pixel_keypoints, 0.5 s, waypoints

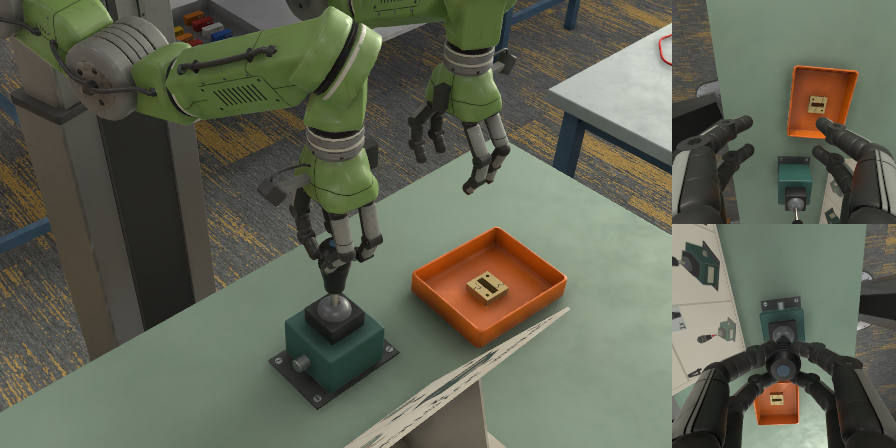R -1 31 941, 0 75 66, -58 -54 61, 13, tips 20 -14 144, 18 15 145, -18 12 144, -18 -13 145. L 158 -80 1083, 0 76 65, 65 50 -58, 70, tips 19 43 146, 18 -43 146, -18 -43 147, -18 42 146. Base. Camera 827, 0 -76 -65

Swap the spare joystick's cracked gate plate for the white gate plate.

R498414499495548502501531495t499528483i500457470m500461471r500541470 L626292500643434498591386501t500501500i500500500m500499500r500500500 B500500500
